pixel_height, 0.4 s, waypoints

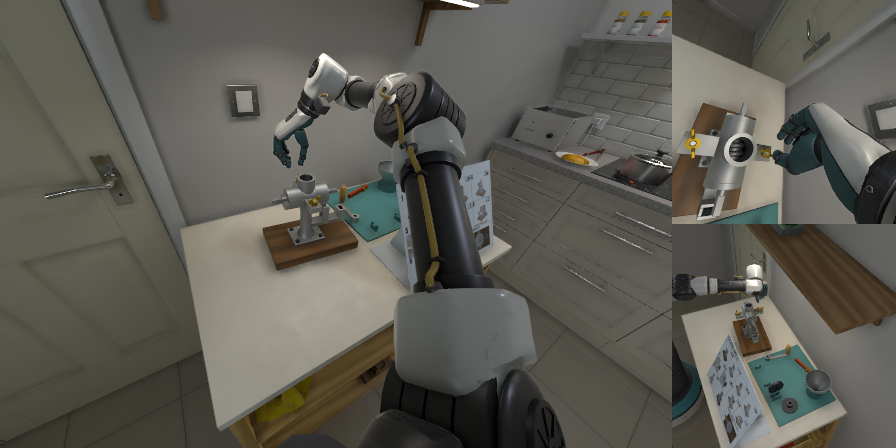R -92 286 627, 12 99 11, -99 14 -10, 17, tips 15 31 124, 21 63 125, 4 63 125, -12 64 121, -28 66 109. Base. Head -52 34. Camera 549, 5 62 78, 100 -8 0

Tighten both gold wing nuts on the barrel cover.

R297170238495493495501t500500500i500500500m500500500l500500500 B500500500
